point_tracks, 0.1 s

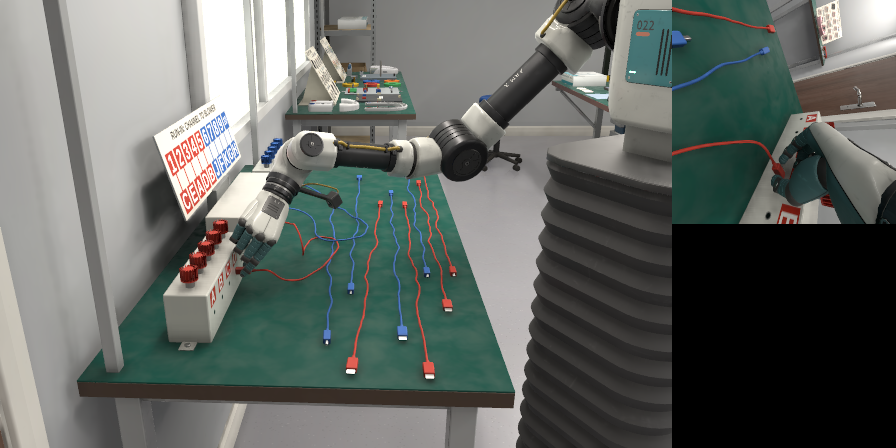R -164 78 1108, -52 80 30, 0 35 -94, 8, tips 15 30 124, 16 64 126, 7 43 71, -10 41 64, -22 40 58. Base. Camera 507, -1 -94 -35
0: (277.9, 212.6, 1.073)
1: (246.9, 262.1, 1.121)
2: (244.9, 268.4, 1.095)
3: (0.015, 0.030, 0.124)
4: (0.016, 0.064, 0.126)
5: (0.007, 0.043, 0.071)
6: (-0.010, 0.041, 0.064)
7: (-0.022, 0.040, 0.058)
base: (0.000, 0.000, 0.000)

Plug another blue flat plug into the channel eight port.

0: (278.2, 212.2, 1.072)
1: (247.2, 261.7, 1.121)
2: (245.2, 268.1, 1.094)
4: (0.015, 0.063, 0.126)
5: (0.007, 0.043, 0.073)
6: (-0.010, 0.041, 0.066)
